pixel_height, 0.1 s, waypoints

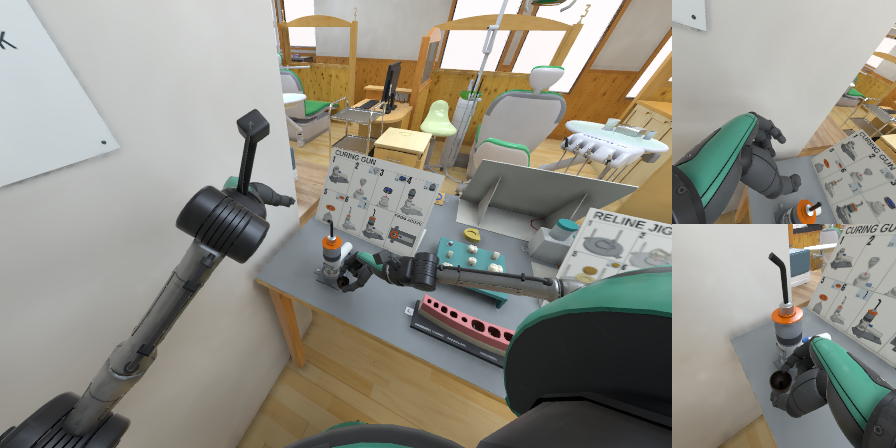R 24 508 355, -65 75 -14, -22 0 98, 17, tips 15 25 124, 15 69 125, 7 45 63, -10 42 57, -22 41 51. L -117 241 363, 39 57 73, 88 0 -48, 34, tips 15 -13 124, 15 -80 126, 6 -43 74, -10 -40 66, -22 -39 59. Base. Head -20 40. Camera 611, 0 65 76, 100 0 0

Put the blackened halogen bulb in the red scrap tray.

R345272130500500500485t501511498i501489498m500500500r501500500l501499501 L274195369500500500499t500499501i499500500m500500500r500500500l500500500 B500500500
